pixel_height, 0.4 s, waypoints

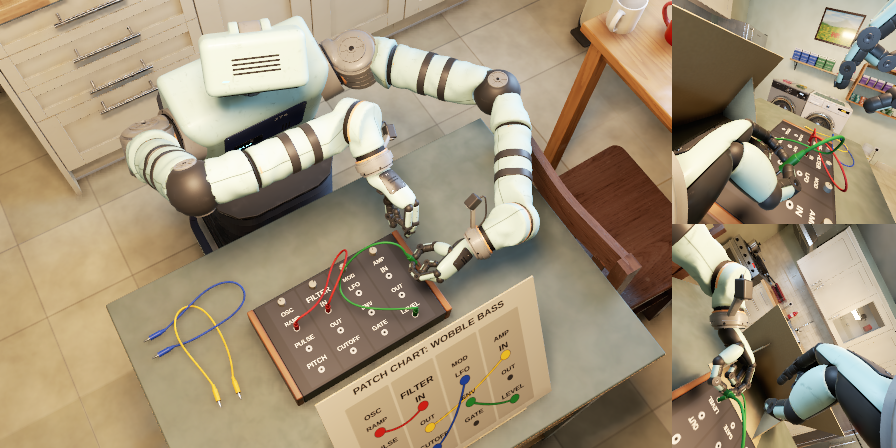R 90 1166 574, 2 92 -39, 65 -31 -69, 12, tips 12 22 104, 13 57 106, 5 36 62. L 114 1272 554, -85 45 27, 29 -3 96, 0, tips 15 -29 90, 16 -46 92, 5 -38 53. Base. Camera 1414, -2 89 45, 100 2 0

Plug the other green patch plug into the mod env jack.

R398230217499506498499t500500500i500500500m500501500 L388259151505501516499t501493497i501506497m500500501 B500500500
